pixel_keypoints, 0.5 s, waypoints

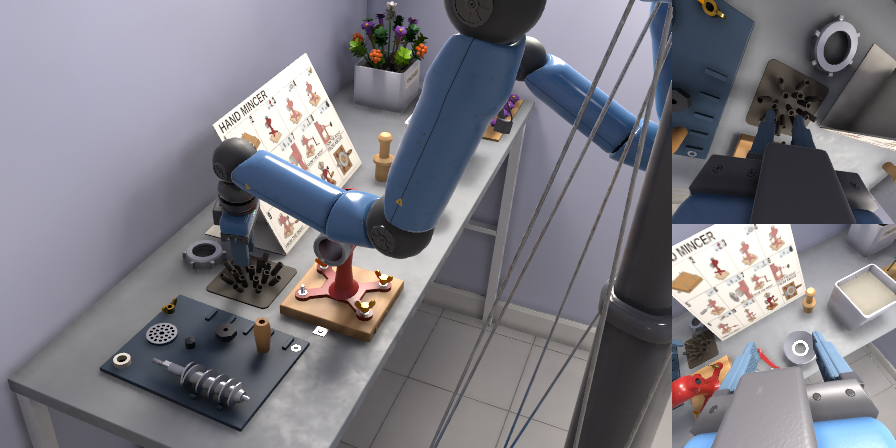R 203 -221 1456, -53 27 80, 71 -38 60, 78. L -171 53 1387, -3 71 71, 16 -70 70, 27. Base. Camera 901, 1 -83 -55

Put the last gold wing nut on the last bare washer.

R644291500586341500617319500 L371486498359559480366581478 B500500499
